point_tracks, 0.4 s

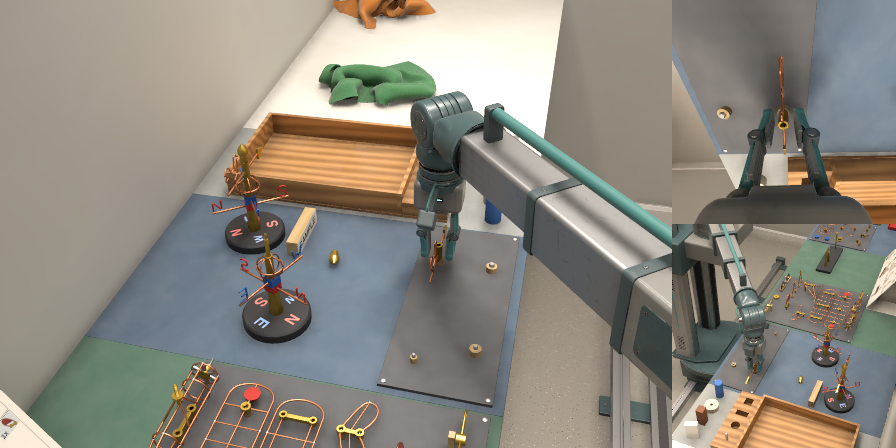R 161 36 1178, 6 80 60, -96 -12 25, 25. Base. Camera 784, -5 -79 -61
0: (439.1, 183.0, 1.105)
1: (451.2, 247.8, 1.172)
2: (422.8, 244.1, 1.183)
base: (0.000, 0.000, 0.000)

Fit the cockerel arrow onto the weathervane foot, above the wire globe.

0: (439.1, 183.0, 1.105)
1: (443.7, 246.7, 1.175)
2: (430.3, 245.0, 1.180)
